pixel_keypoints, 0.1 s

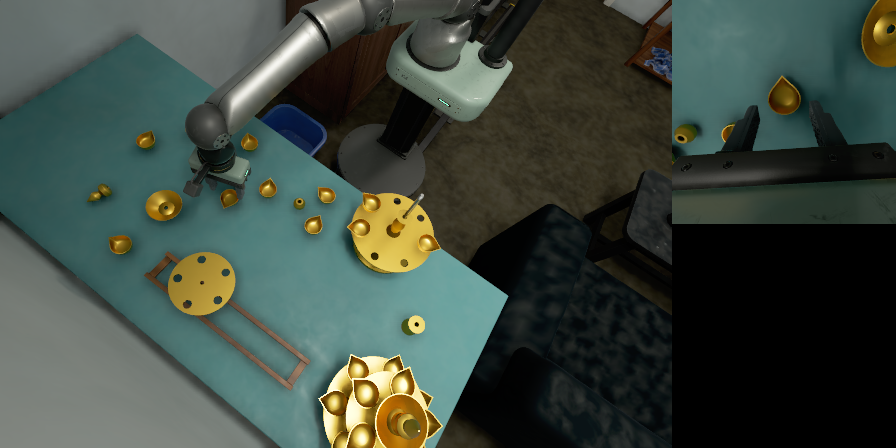R -250 -80 803, -15 38 91, -95 -32 -2, 55. Camera 808, 15 -38 -91

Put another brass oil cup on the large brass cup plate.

R383405505406455504375440504
